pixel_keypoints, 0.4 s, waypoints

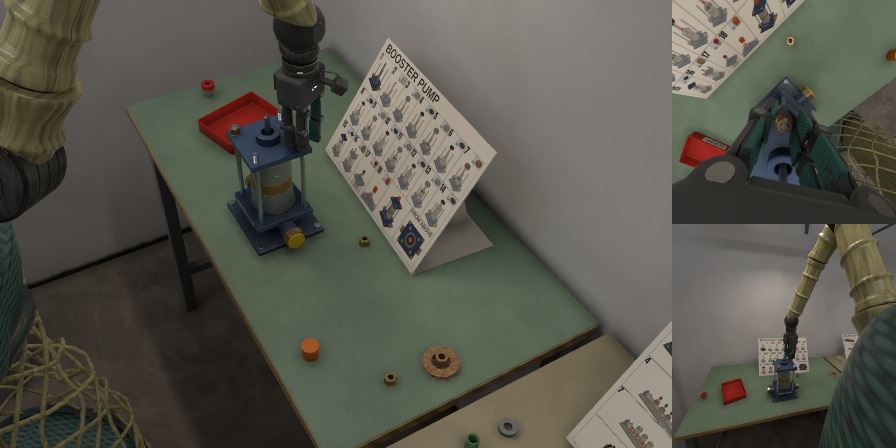R -63 -166 1380, -1 71 71, -52 60 -61, 27. Base. Camera 1112, 0 -70 -71

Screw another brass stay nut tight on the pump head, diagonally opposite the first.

R464287500474363493457369508 B500500500
